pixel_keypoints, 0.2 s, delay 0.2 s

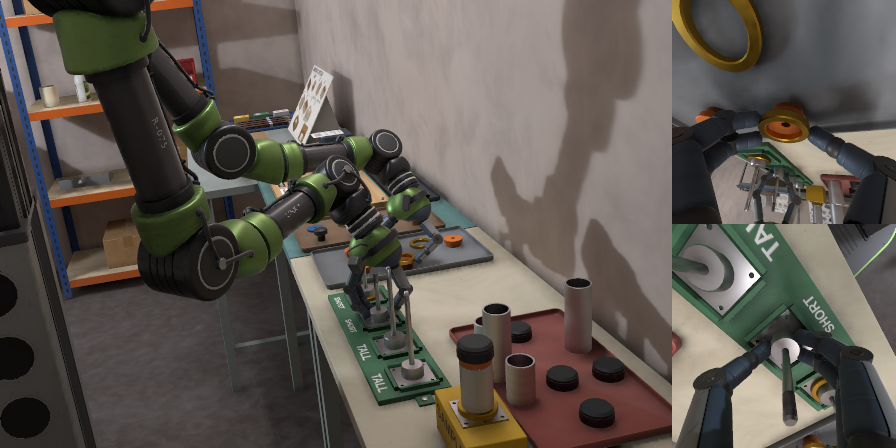R 75 148 1278, 8 94 34, -91 -7 40, 25, tips 0 -22 145, 12 20 146, -12 21 146. L 136 78 1497, -11 99 -9, 96 8 -27, 44, tips 0 31 130, 12 -30 131, -12 -29 131. Base. Camera 1439, -10 -94 -33

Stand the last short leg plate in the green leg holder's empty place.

R538530500556628499528623501t500496500i500504500m500504500 L571468500577557502554554498t500484492i500512495m500510496 B500500500
